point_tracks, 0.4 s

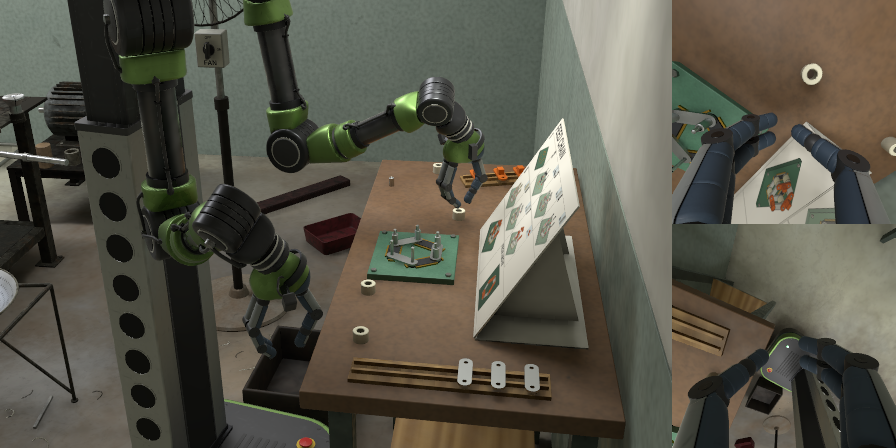R -80 181 1277, 3 90 44, -94 17 -29, 33, tips 0 -26 145, 12 24 146, -12 24 146. L 268 -56 1772, 2 90 43, 92 -19 35, 15, tips 0 17 145, 12 -16 147, -12 -16 146. Base. Camera 820, -3 -90 -44
0: (278.7, 272.6, 1.224)
1: (299.5, 337.0, 1.285)
2: (266.7, 344.2, 1.270)
3: (0.000, -0.026, 0.145)
4: (0.012, 0.024, 0.146)
5: (-0.012, 0.024, 0.146)
10: (463.2, 144.0, 1.720)
11: (467.5, 195.5, 1.778)
12: (453.1, 198.4, 1.766)
13: (0.000, 0.017, 0.145)
14: (0.012, -0.016, 0.147)
15: (-0.012, -0.016, 0.146)
base: (0.000, 0.000, 0.000)

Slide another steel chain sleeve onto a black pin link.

0: (278.5, 272.6, 1.224)
1: (299.3, 337.0, 1.285)
2: (266.7, 344.2, 1.270)
3: (0.000, -0.025, 0.145)
10: (500.8, 134.6, 1.782)
11: (504.2, 184.5, 1.841)
12: (490.4, 187.3, 1.829)
